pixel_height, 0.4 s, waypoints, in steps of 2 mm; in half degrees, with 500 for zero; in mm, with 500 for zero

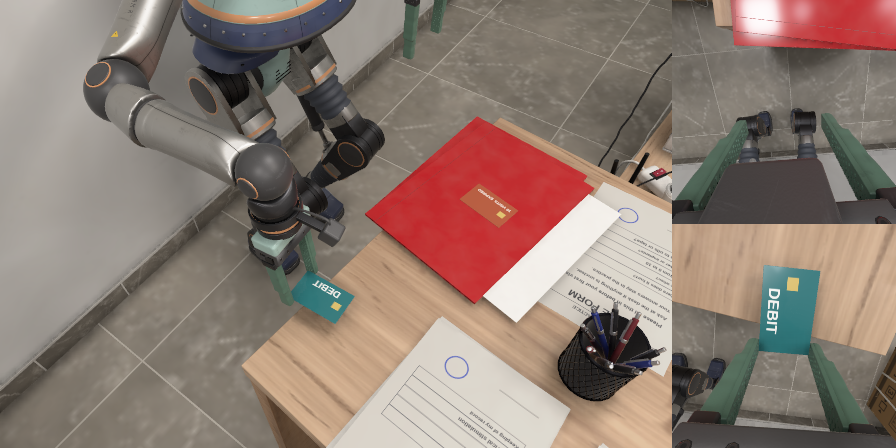R -73 682 406, 10 99 -7, -54 0 -84, 53. L 135 528 793, 0 100 0, -60 0 -80, 80. Camera 1499, -2 80 60, 100 3 0

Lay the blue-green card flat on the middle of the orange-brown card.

R384227414502514501497 L422037485
